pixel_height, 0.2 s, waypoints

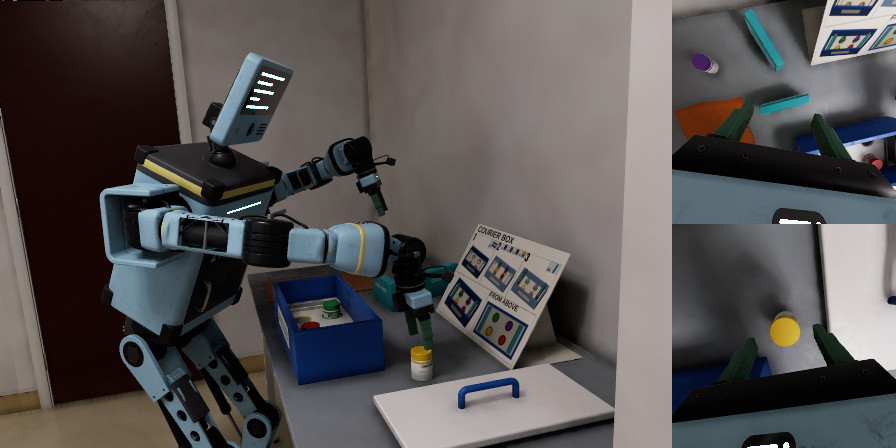R 164 490 1120, 14 99 4, 25 0 -97, 78. L 133 281 1650, 33 94 -7, -18 -1 -98, 80. Base. Camera 591, -1 19 98, 100 6 0

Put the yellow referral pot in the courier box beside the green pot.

R420338096500500500500 L382209310 B500500500
